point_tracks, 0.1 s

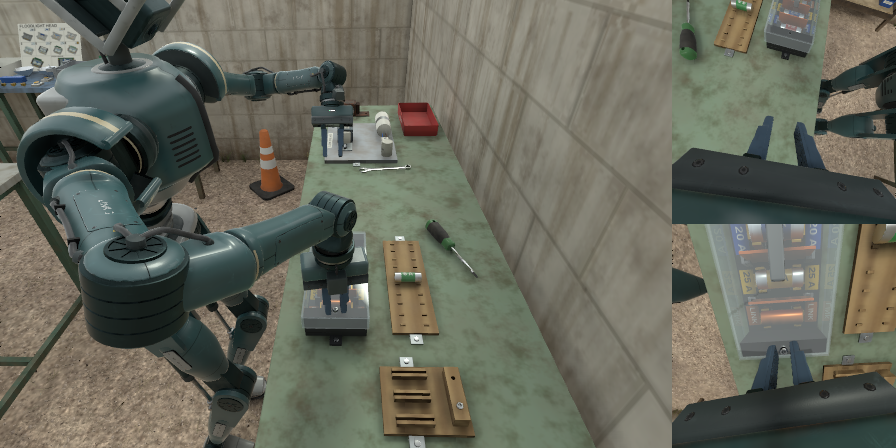R -1 153 703, 3 80 59, 99 -10 10, 18. L -9 -196 1033, 1 100 5, -100 0 4, 30. Camera 623, -2 -80 -61
0: (332.7, 256.5, 0.632)
1: (324.6, 306.3, 0.702)
2: (344.6, 303.8, 0.705)
10: (331.5, 106.9, 1.027)
11: (322.5, 151.5, 1.034)
12: (340.9, 151.3, 1.032)

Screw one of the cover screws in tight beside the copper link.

0: (332.9, 256.7, 0.631)
1: (326.7, 310.2, 0.694)
2: (342.3, 300.1, 0.712)
10: (331.4, 106.9, 1.027)
11: (322.5, 151.5, 1.034)
12: (340.9, 151.3, 1.032)
